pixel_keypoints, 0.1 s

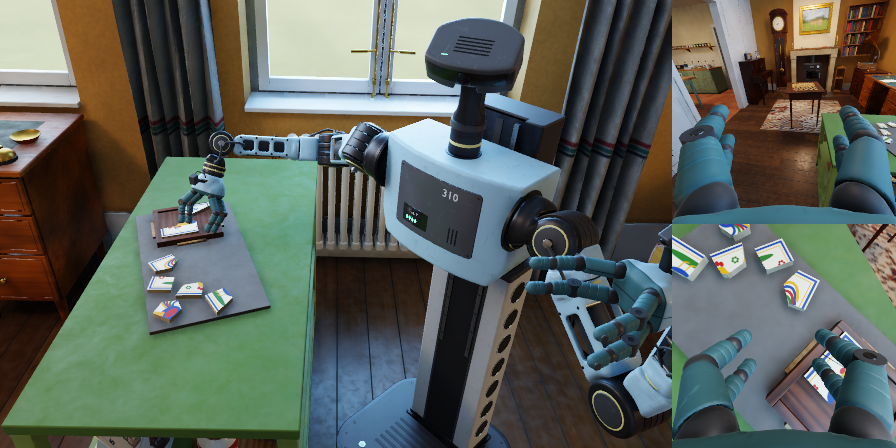R -369 -3 1440, -29 96 5, -91 -29 30, 65, tips 19 -41 131, 19 40 131, -19 41 131, -19 -41 131. L 264 95 609, -98 14 -13, -18 -48 86, 112, tips 19 66 131, 19 -66 131, -19 -66 131, -19 66 131. Base. Camera 1644, 2 -84 -54

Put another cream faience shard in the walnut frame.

R374446467382519471352510462t500500500i500500500m500500500r500500500 L824599500 B500500500
